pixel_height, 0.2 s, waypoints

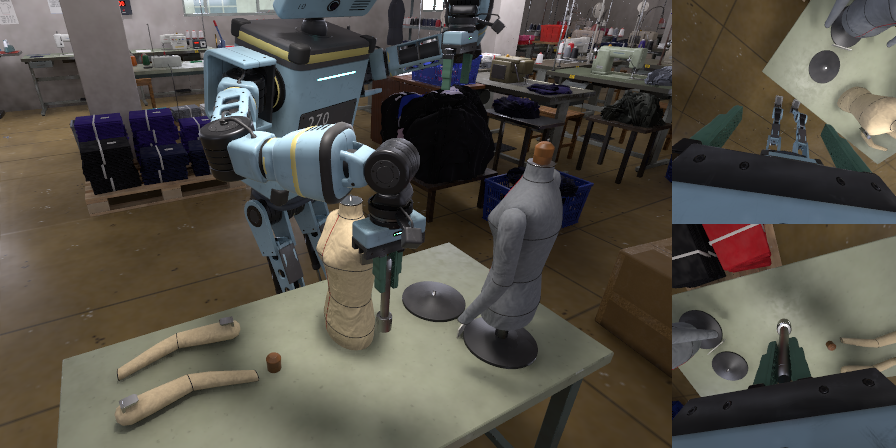R 85 426 594, 1 100 0, -88 1 -47, 15. L 311 190 1151, 0 100 0, -60 0 -80, 110. Base. Camera 733, 0 47 88, 100 0 0

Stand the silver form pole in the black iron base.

R395273291500485500485 L455081543 B500500500
